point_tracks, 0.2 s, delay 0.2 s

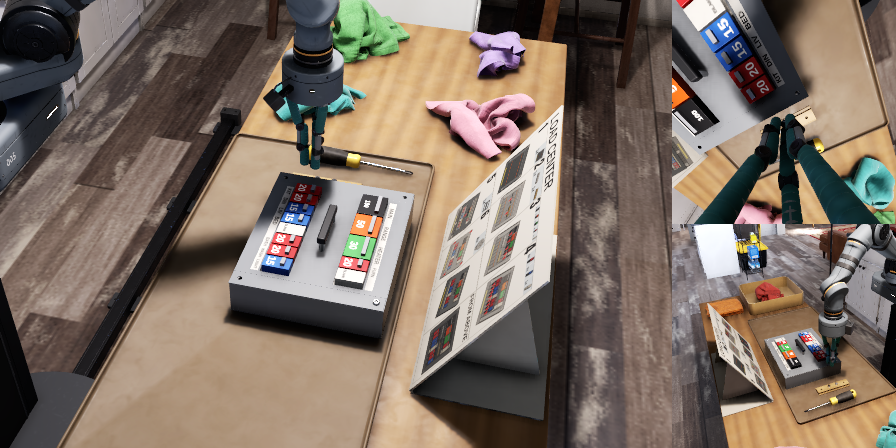R -42 -115 1519, -3 76 65, -100 -2 -1, 9. Base. Camera 1837, 3 -76 -65
0: (311.5, 99.0, 1.441)
1: (319.4, 157.6, 1.519)
2: (302.5, 157.2, 1.519)
base: (0.000, 0.000, 0.000)

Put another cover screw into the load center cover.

0: (293.6, 102.1, 1.430)
1: (299.8, 158.3, 1.514)
2: (287.1, 163.0, 1.503)
